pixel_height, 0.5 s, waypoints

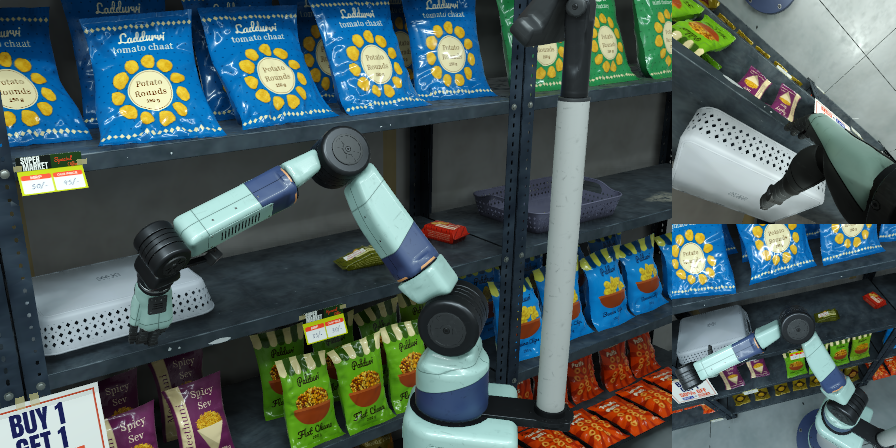R -381 561 1262, -51 28 81, 11 96 -26, 96, tips 15 -12 123, 21 106 124, 4 106 125, -13 107 122, -28 104 102. Camera 658, -1 30 95, 100 2 0

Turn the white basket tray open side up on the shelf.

R133310070505494497500t500500500
